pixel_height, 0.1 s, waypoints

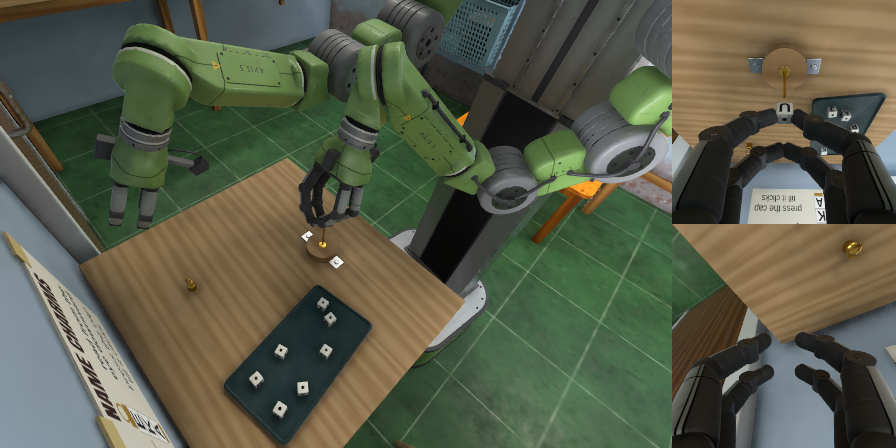R -295 441 366, -40 91 -12, 28 0 -96, 22, tips 18 -19 147, 18 19 147, -18 19 147, -18 -19 147. L 14 456 387, -30 91 -29, 70 0 -71, 9, tips 18 13 146, 18 -13 146, -18 -5 142, -18 5 142. Base. Camera 571, 7 77 63, 100 -9 0

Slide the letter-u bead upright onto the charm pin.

R130210130500500500501t500499500i500500500m500500500r500500500 L319219110500500500491t500476487i500534479m500526484r500475484
